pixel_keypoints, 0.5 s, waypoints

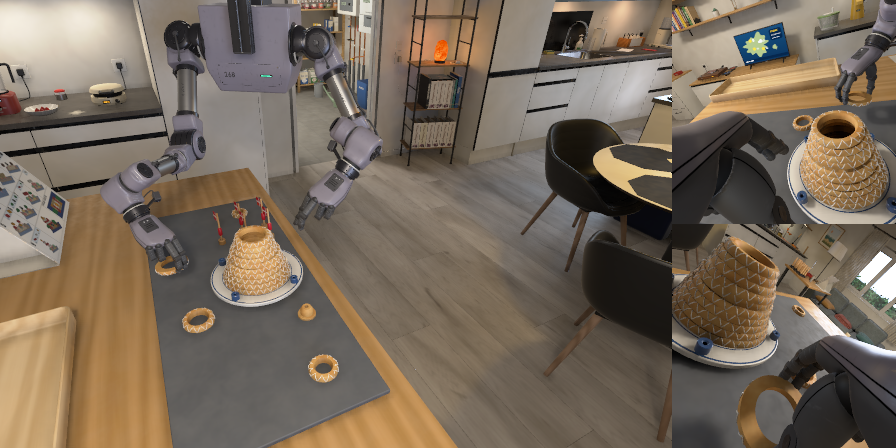R -441 102 1061, 9 88 47, 81 21 -55, 76, tips 15 0 125, 25 91 126, 5 91 125, -12 42 56, -27 38 52. L -61 -23 1032, -30 71 64, 59 -39 71, 93, tips 15 8 124, 25 -98 127, 5 -102 125, -11 -40 66, -27 -37 60. Base. Camera 1583, 1 -85 -53

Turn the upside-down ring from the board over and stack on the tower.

R301455519324518484331508472t500510501i500496500m500494500r500500500l500502498 L446451458438465473402487466t500500500i501496499r500501500l500500500 B500500500
